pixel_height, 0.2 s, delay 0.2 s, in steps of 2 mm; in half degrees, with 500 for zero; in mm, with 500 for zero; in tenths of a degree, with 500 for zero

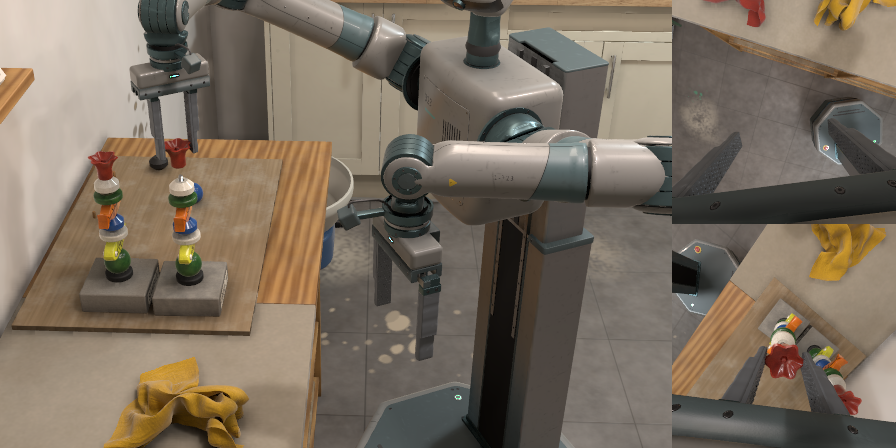R -290 813 1579, 0 100 1, -88 0 -47, 50. L 97 871 1137, 0 100 0, -38 0 92, 128. Base. Camera 2018, 0 52 85, 100 0 0

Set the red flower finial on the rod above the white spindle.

R177151599499499500490 L401321574500500500500 B500500500
